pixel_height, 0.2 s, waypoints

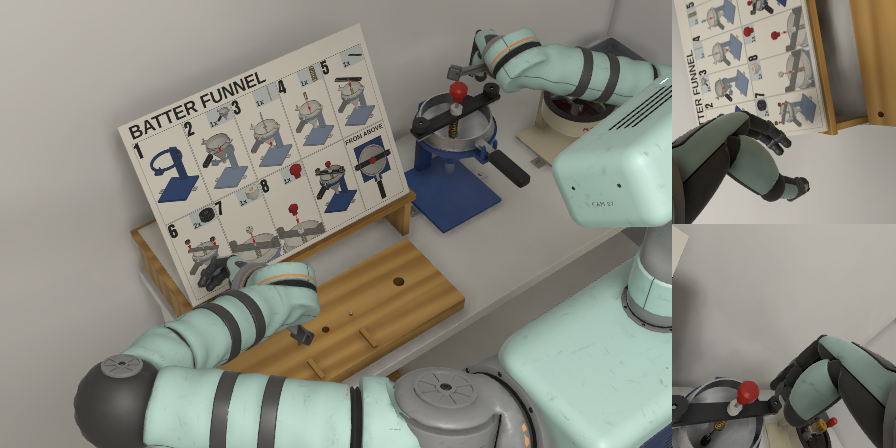R 207 920 1127, -16 94 30, 8 -29 95, 0, tips 17 37 68, 15 39 104, 6 36 62. L -191 1011 748, -71 71 -3, 4 1 -100, 40, tips 12 -13 104, 18 -66 106, 3 -65 105. Base. Camera 1230, -1 75 66, 100 1 0

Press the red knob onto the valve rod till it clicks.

R514075356479514538500t500500501i500500500m500500500 L208298218500500500501t500500500i500500500m499500500 B500500500
